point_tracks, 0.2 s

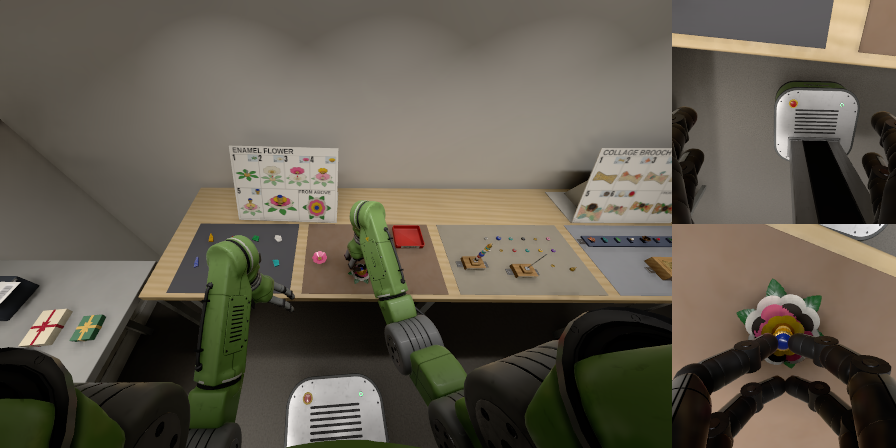R 82 138 785, 0 63 77, -94 27 -22, 7, tips 19 -11 146, 18 11 146, -18 7 144, -18 -6 144. L -201 227 634, 0 63 78, 100 -5 4, 126, tips 18 74 147, 18 -74 147, -18 -74 147, -18 74 147. Base. Camera 739, 0 -63 -78
0: (361.8, 243.1, 0.692)
1: (362.0, 261.2, 0.787)
2: (355.1, 263.6, 0.782)
3: (0.019, -0.011, 0.146)
4: (0.018, 0.011, 0.146)
5: (-0.018, 0.007, 0.144)
6: (-0.018, -0.006, 0.144)
10: (251.7, 285.5, 0.541)
11: (289.9, 301.4, 0.637)
12: (237.8, 304.7, 0.631)
13: (0.018, 0.074, 0.147)
14: (0.018, -0.074, 0.147)
15: (-0.018, -0.074, 0.147)
16: (-0.018, 0.074, 0.147)
base: (0.000, 0.000, 0.000)

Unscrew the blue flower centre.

0: (359.5, 245.6, 0.692)
1: (358.3, 262.7, 0.790)
2: (354.9, 266.6, 0.780)
3: (0.018, -0.007, 0.145)
4: (0.018, 0.004, 0.144)
5: (-0.018, 0.006, 0.143)
6: (-0.018, -0.004, 0.143)
10: (251.9, 285.3, 0.542)
11: (290.1, 301.2, 0.638)
12: (238.0, 304.5, 0.632)
